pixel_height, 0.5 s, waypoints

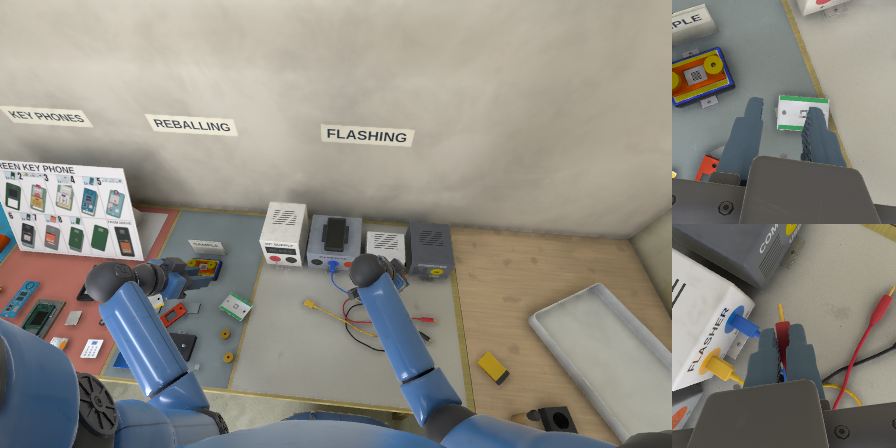R 171 785 387, 47 82 32, 57 0 -82, 10. L -340 719 360, 33 83 46, 81 0 -58, 33. Base. Camera 896, 0 81 59, 100 0 0

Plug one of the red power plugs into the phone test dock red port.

R358275105499425500490 L199276178 B500500500
